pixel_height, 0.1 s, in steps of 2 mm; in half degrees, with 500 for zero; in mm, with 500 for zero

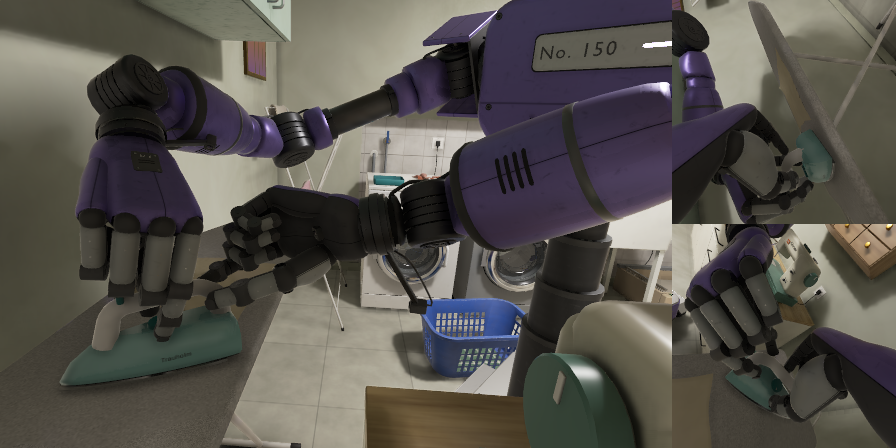R -240 278 460, -12 98 -13, 61 -3 -79, 26, tips 26 45 218, 27 119 219, 11 75 126, -17 71 111, -38 69 101. L -169 259 506, -82 33 -47, 50 0 -87, 25, tips 24 -45 217, 28 -117 219, 12 -77 119, -17 -71 106, -38 -70 95. Camera 1132, 1 29 96, 100 -4 0

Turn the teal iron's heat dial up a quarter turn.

R156310428500500500501t500499500i500500500m500501503r500500503l501500502 L217285437500500500501t501500501i499499500m500500504r500499507l501502507
